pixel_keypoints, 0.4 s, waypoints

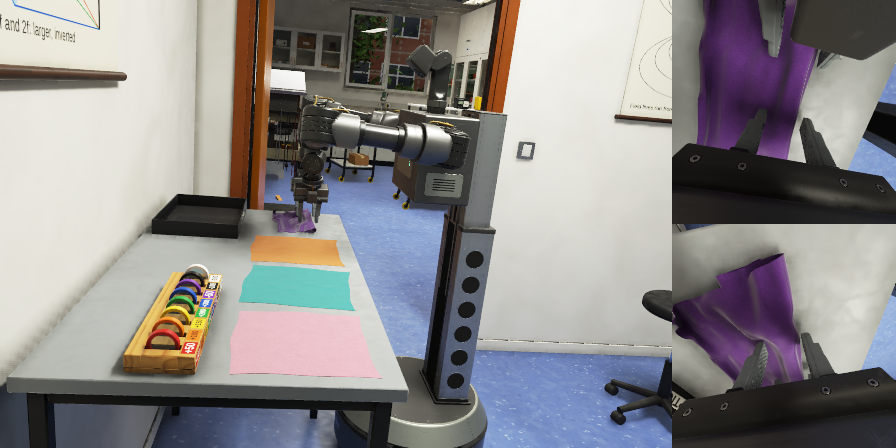R -107 -39 1896, -5 100 2, 99 4 16, 45. L -94 -18 1814, -12 88 46, 99 5 16, 45. Base. Camera 464, 9 -97 -25

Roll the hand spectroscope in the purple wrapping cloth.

R471435501460485501478487501 L475446501481495501462494501 B500500500
